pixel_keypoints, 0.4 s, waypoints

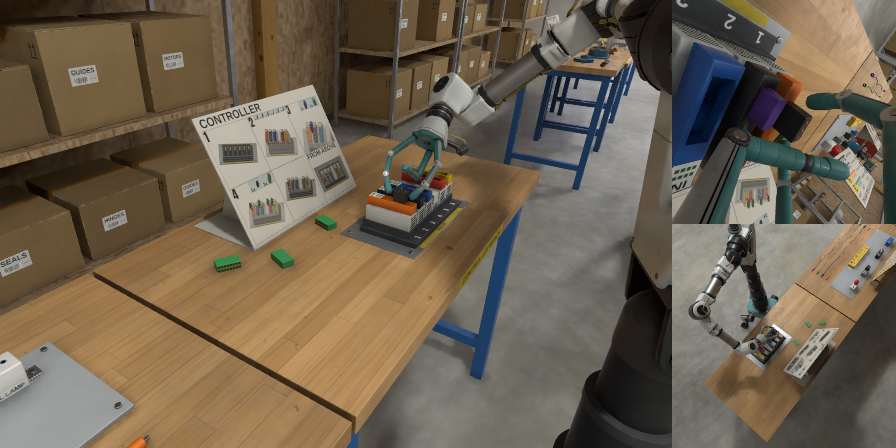R 148 -63 1039, -43 85 -28, -33 -45 -83, 64, tips 0 53 154, 27 15 199, -27 16 199. Base. Camera 1398, 2 -88 -48

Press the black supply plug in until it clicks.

R584358452573443486559426475t500500500i500500500m500500500 B500501500
